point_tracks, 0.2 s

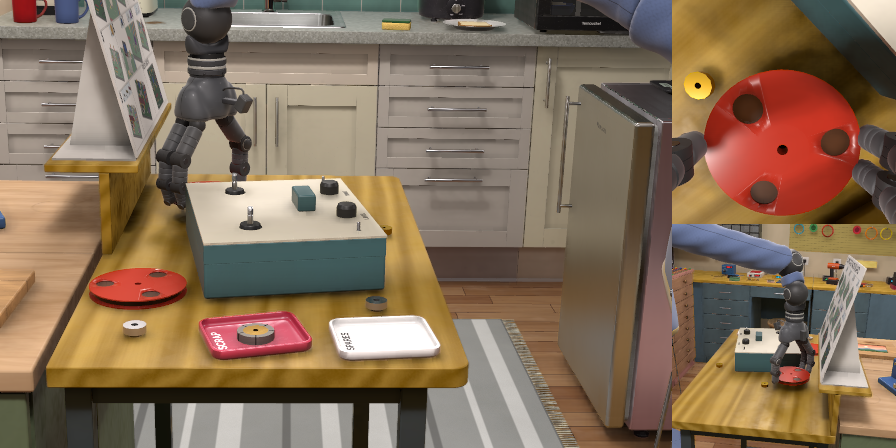R -204 -61 1780, -3 96 28, -62 20 -75, 117, tips 0 -73 177, 15 67 178, -15 67 178. Base. Camera 512, 2 -96 -29
0: (206.3, 110.0, 1.746)
1: (236.6, 177.1, 1.832)
2: (175.2, 192.5, 1.729)
3: (0.000, -0.073, 0.177)
4: (0.015, 0.067, 0.178)
5: (-0.015, 0.067, 0.178)
base: (0.000, 0.000, 0.000)

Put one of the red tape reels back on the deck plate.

0: (206.6, 85.3, 1.735)
1: (234.0, 154.6, 1.815)
2: (178.9, 167.3, 1.722)
3: (0.000, -0.061, 0.178)
4: (0.015, 0.058, 0.179)
5: (-0.015, 0.056, 0.179)
